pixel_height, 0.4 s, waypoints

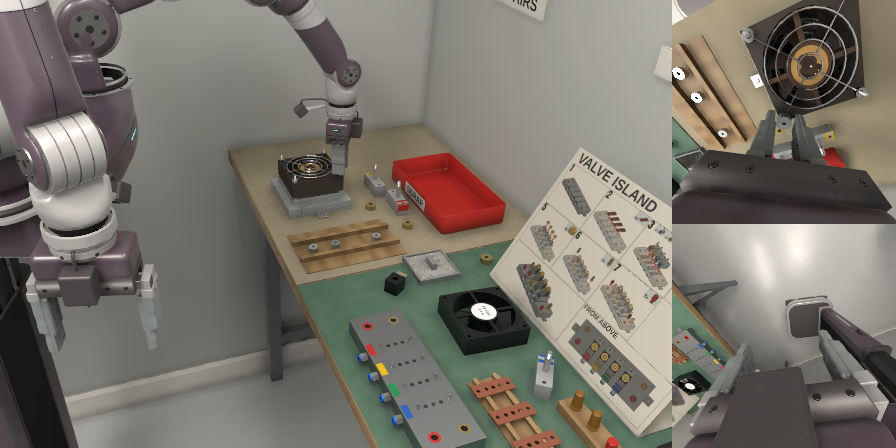R -242 500 534, 0 100 0, -100 0 -7, 94. L 24 695 1303, 0 100 0, 19 0 98, 26. Base. Camera 799, 1 55 84, 100 -2 0

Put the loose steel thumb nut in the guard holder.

R104334300 L339165104501610500500 B500500500
